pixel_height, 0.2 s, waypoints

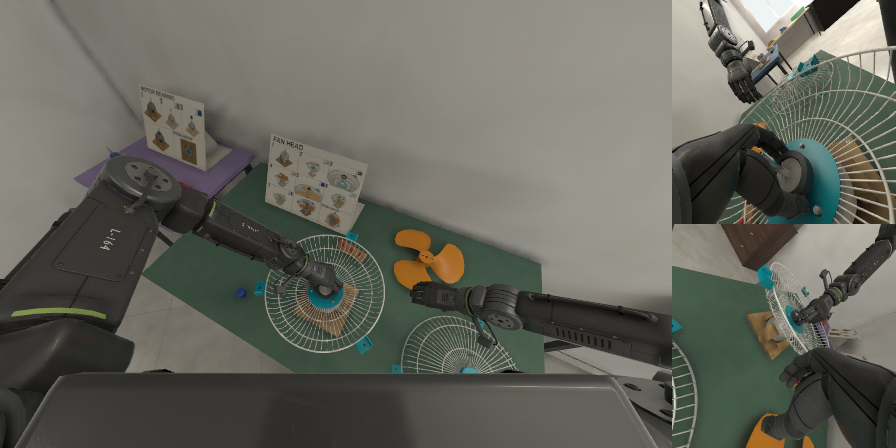R 251 637 186, 4 96 26, -97 -3 25, 46, tips 13 10 105, 17 69 105, 4 69 105, -11 69 102, -23 71 92. L -31 659 233, 6 100 0, -98 6 17, 50, tips 13 -7 105, 20 -69 106, 5 -70 106, -8 -34 50, -18 -33 46. Base. Head 0 54. Camera 789, 0 81 58, 100 0 0

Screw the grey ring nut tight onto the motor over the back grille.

R425301152500500500501t500500500i500500500m500500500r500500500l500500500 L325288131503575501485t501475496i499512499m500512497r500500498l500499498 B500500500 E501500
